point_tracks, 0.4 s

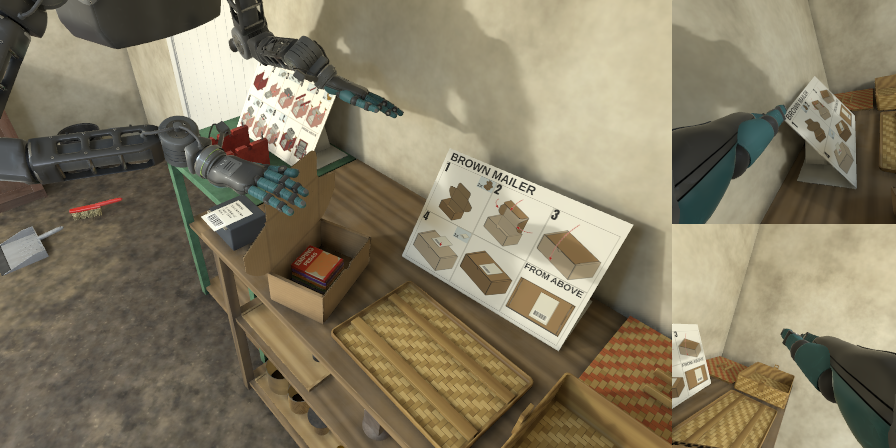R -103 -29 845, 59 68 43, 59 0 -81, 30, tips 55 104 74, 27 143 97, 4 153 102, -17 145 98. L 59 -240 1142, 21 91 36, -96 12 26, 29, tips 55 -103 74, 26 -140 101, 5 -154 102, -17 -145 98. Base. Camera 832, 0 -77 -64
0: (235.9, 159.4, 0.793)
1: (273.3, 207.7, 0.865)
2: (286.5, 207.0, 0.825)
3: (0.055, 0.104, 0.074)
4: (0.027, 0.143, 0.097)
5: (0.004, 0.153, 0.102)
6: (-0.017, 0.145, 0.098)
10: (348.6, 78.8, 1.098)
11: (349.0, 129.2, 1.148)
12: (367.7, 125.8, 1.135)
13: (0.055, -0.103, 0.074)
14: (0.026, -0.140, 0.101)
15: (0.005, -0.154, 0.102)
16: (-0.017, -0.145, 0.098)
base: (0.000, 0.000, 0.000)

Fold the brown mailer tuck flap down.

0: (231.8, 145.3, 0.831)
1: (282.9, 176.4, 0.904)
2: (288.8, 180.8, 0.859)
6: (-0.017, 0.145, 0.097)
10: (338.4, 93.0, 1.129)
11: (331.5, 142.1, 1.136)
12: (350.9, 141.0, 1.138)
13: (0.056, -0.103, 0.074)
14: (0.027, -0.143, 0.097)
